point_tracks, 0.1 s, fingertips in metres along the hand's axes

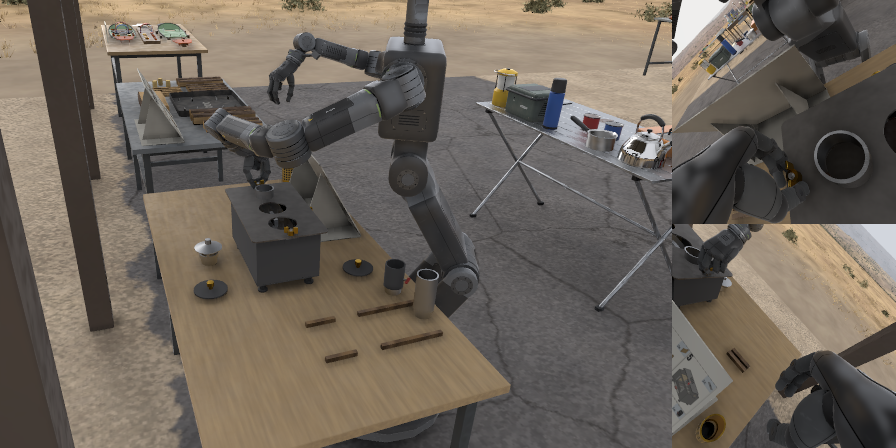R -198 -460 2077, -4 89 45, -79 25 -56, 34, tips 15 22 124, 24 71 125, 6 72 125, -10 40 66, -21 39 60. L -247 -130 1740, -5 89 46, -81 23 -54, 12, tips 30 -30 123, 21 -64 124, 7 -49 118, -10 -42 58, -22 -41 53. Base. Camera 883, 4 -89 -45
0: (281.5, 65.6, 2.022)
1: (287.6, 97.7, 2.092)
2: (275.3, 99.5, 2.062)
3 thumb: (0.015, 0.022, 0.124)
4 index: (0.024, 0.071, 0.125)
5 middle: (0.006, 0.072, 0.125)
6 ring: (-0.010, 0.040, 0.066)
7 little: (-0.021, 0.039, 0.060)
10: (254.8, 144.2, 1.685)
11: (250.9, 182.0, 1.732)
12: (259.9, 180.0, 1.749)
13 thumb: (0.030, -0.030, 0.123)
14 index: (0.021, -0.064, 0.124)
15 middle: (0.007, -0.049, 0.118)
16 ring: (-0.010, -0.042, 0.058)
17 little: (-0.022, -0.041, 0.053)
base: (0.000, 0.000, 0.000)

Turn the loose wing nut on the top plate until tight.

0: (281.9, 65.4, 2.021)
1: (288.0, 97.6, 2.091)
2: (275.7, 99.4, 2.060)
3 thumb: (0.015, 0.023, 0.124)
10: (256.2, 144.7, 1.682)
11: (248.5, 183.6, 1.720)
12: (265.5, 179.9, 1.751)
13 thumb: (0.016, -0.021, 0.124)
14 index: (0.025, -0.083, 0.124)
15 middle: (0.006, -0.068, 0.124)
16 ring: (-0.010, -0.041, 0.062)
17 little: (-0.021, -0.039, 0.058)
base: (0.000, 0.000, 0.001)
